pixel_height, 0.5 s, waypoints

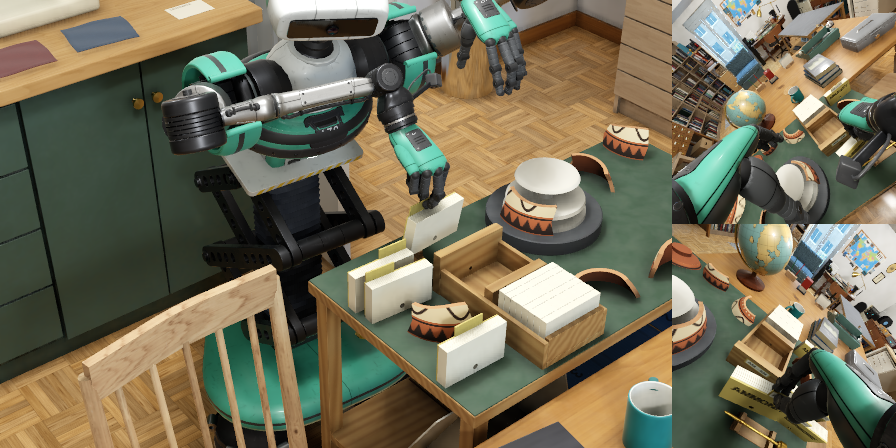R 139 1086 1629, 0 100 0, 62 0 -78, 0, tips 15 38 124, 24 50 126, 7 52 125, -10 40 60, -21 40 55. L 238 912 1754, 0 100 0, -53 0 85, 96, tips 15 12 123, 21 -106 124, 4 -106 125, -13 -107 122, -28 -104 102. Base. Camera 1235, -1 57 82, 100 2 0

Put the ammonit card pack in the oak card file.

R462185204500500500501t502516494i497491497m498492496r500502496l500502496 L481074323 B500500501
